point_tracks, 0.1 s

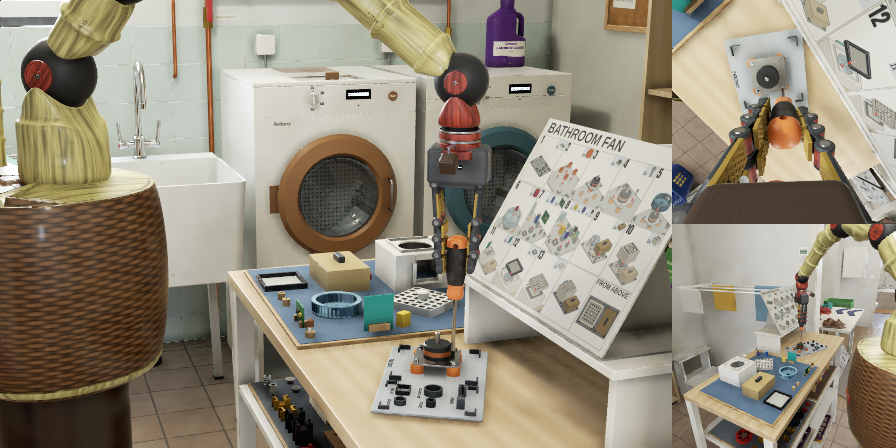R 188 54 1517, 0 97 24, 96 6 -27, 31. Base. Camera 616, 0 -97 -24
0: (457.6, 182.4, 1.488)
1: (439.6, 256.6, 1.524)
2: (471.8, 258.9, 1.511)
base: (0.000, 0.000, 0.000)

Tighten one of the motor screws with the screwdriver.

0: (456.6, 182.4, 1.490)
1: (442.3, 258.6, 1.514)
2: (467.4, 256.8, 1.523)
